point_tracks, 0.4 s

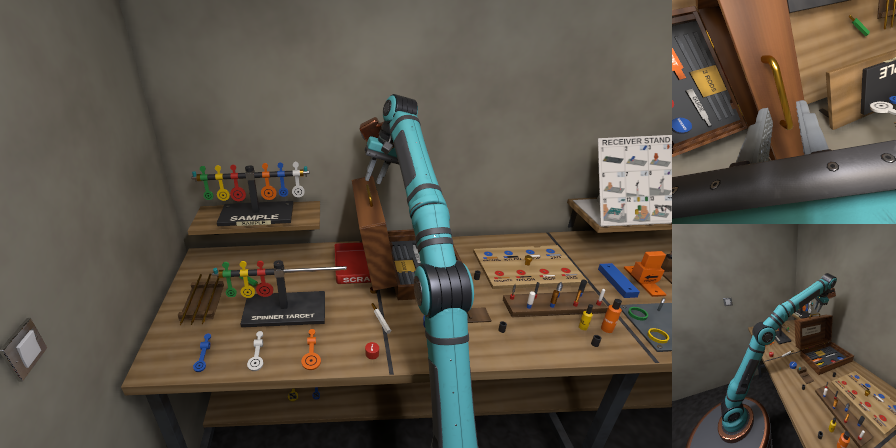R 120 -146 1341, -30 82 48, -95 -24 -19, 28. Base. Camera 939, -4 -86 -52
0: (386.4, 142.5, 1.283)
1: (379.7, 179.0, 1.345)
2: (365.5, 175.1, 1.336)
base: (0.000, 0.000, 0.000)

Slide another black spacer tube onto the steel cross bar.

0: (385.6, 144.5, 1.286)
1: (379.0, 180.8, 1.348)
2: (364.8, 176.9, 1.339)
